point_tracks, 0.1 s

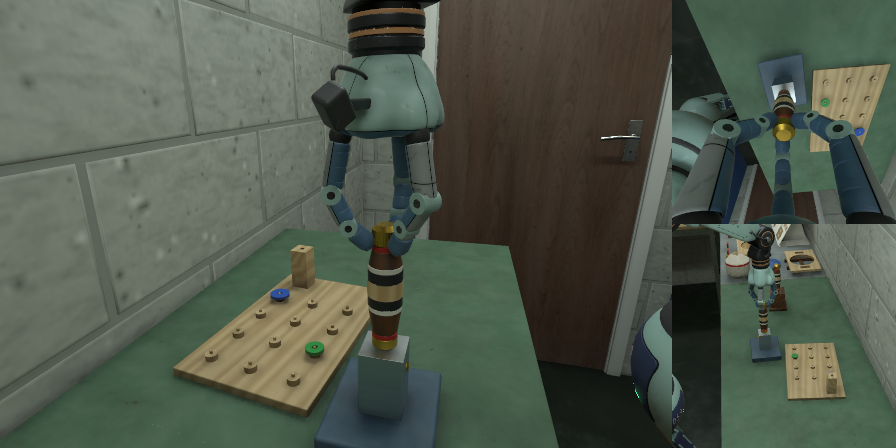R 45 9 363, 4 95 31, -52 -25 82, 19, tips 0 -17 146, 15 9 146, -16 7 147. Base. Camera 1190, -2 -95 -30
0: (384.9, 93.7, 0.326)
1: (398.6, 239.1, 0.347)
2: (371.8, 227.7, 0.379)
3: (0.000, -0.017, 0.146)
4: (0.015, 0.009, 0.146)
5: (-0.016, 0.007, 0.147)
base: (0.000, 0.000, 0.000)

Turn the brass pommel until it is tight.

0: (384.0, 92.4, 0.327)
1: (385.9, 236.2, 0.352)
2: (381.0, 227.6, 0.375)
3: (0.000, -0.004, 0.140)
4: (0.000, 0.002, 0.138)
5: (0.000, -0.001, 0.138)
